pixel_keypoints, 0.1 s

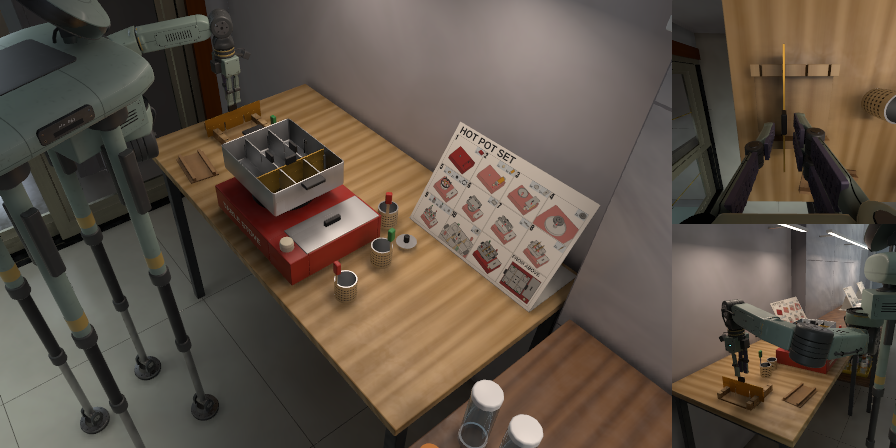R -346 -418 1848, 0 74 68, 62 53 -58, 24. Base. Camera 1080, 0 -73 -68

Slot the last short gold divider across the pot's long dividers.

R390263503391309503398317503 B500500500
